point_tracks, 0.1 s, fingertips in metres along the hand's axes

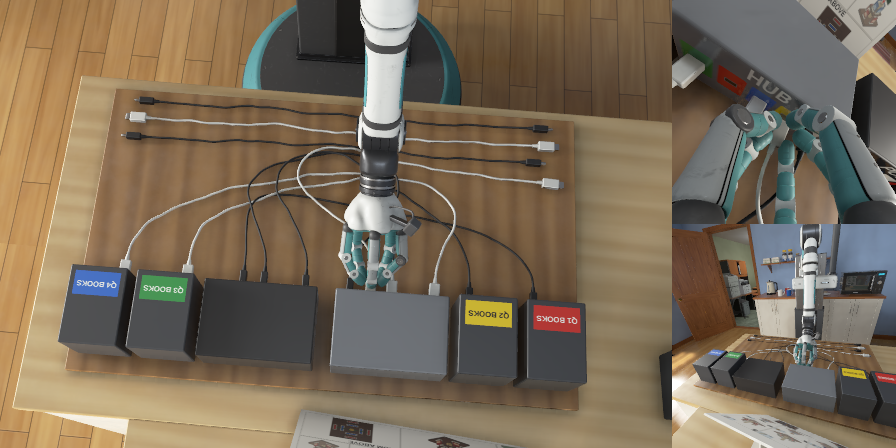R 61 89 1381, -5 95 30, -94 -15 32, 20, tips 0 -18 147, 17 -6 146, 10 14 146, -10 17 147, -18 -8 147. Base. Camera 1412, 0 -31 -95
0: (375.0, 208.0, 1.345)
1: (381.9, 277.5, 1.375)
2: (359.4, 273.4, 1.388)
3 thumb: (0.000, -0.018, 0.147)
4 index: (0.017, -0.006, 0.146)
5 middle: (0.010, 0.014, 0.146)
6 ring: (-0.010, 0.017, 0.147)
7 little: (-0.018, -0.008, 0.147)
base: (0.000, 0.000, 0.000)

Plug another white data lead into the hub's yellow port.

0: (375.1, 208.1, 1.346)
1: (382.2, 278.3, 1.372)
2: (359.5, 274.4, 1.385)
3 thumb: (0.000, -0.017, 0.146)
4 index: (0.017, -0.006, 0.147)
5 middle: (0.010, 0.014, 0.147)
6 ring: (-0.014, -0.018, 0.128)
7 little: (-0.001, 0.023, 0.128)
